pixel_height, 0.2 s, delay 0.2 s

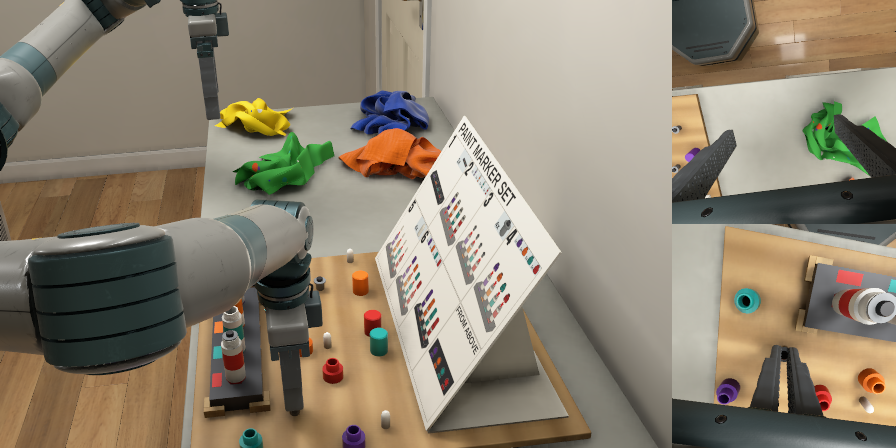R -85 703 749, 0 100 0, -13 0 99, 9. L -255 502 1346, 0 100 0, -16 0 99, 128. Camera 746, -2 50 86, 100 4 0

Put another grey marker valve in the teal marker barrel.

R276355096500500500491 L211098244500500500500
